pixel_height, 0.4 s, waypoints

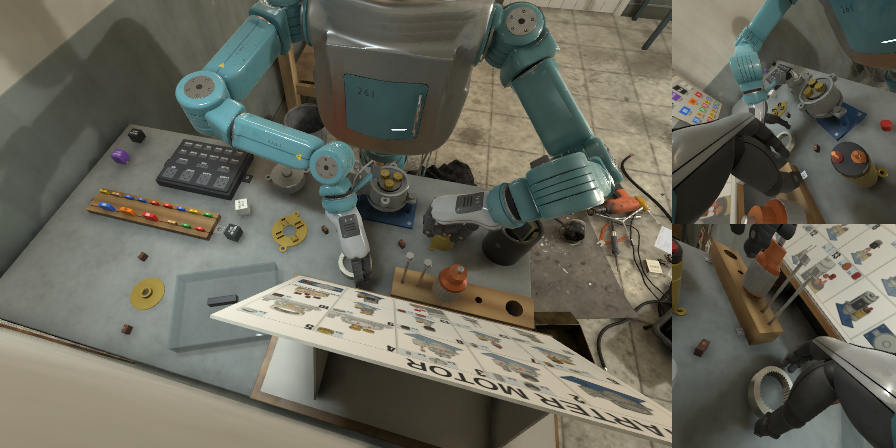R 18 639 301, 0 100 0, 24 0 -97, 81, tips 15 -1 125, 24 94 126, 6 95 125. L 178 534 299, 1 100 0, 96 0 -28, 14, tips 15 -26 124, 15 -68 125, 7 -43 74. Base. Camera 668, -3 85 52, 100 4 0

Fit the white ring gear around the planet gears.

R354260021500500500498t500501500i500500500m500499500 L442234134500500500501t500500500i500500500m499500499 B500500500
